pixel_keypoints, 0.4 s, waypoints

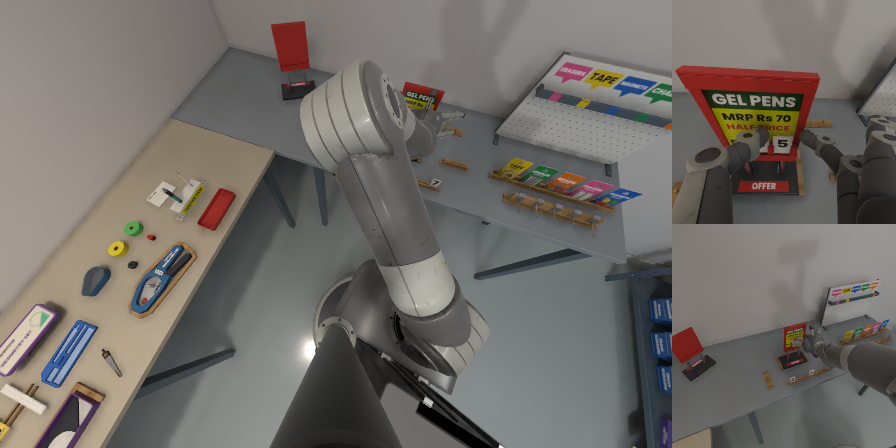R 316 -386 795, 36 -60 72, 92 36 -17, 41, tips 0 -32 176, 30 111 168, 0 32 179, -30 110 169. Base. Camera 816, 0 -36 -93

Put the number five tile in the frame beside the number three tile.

R584352499577333500597341498t500494500i500511490m500504500r500513489 B500500500
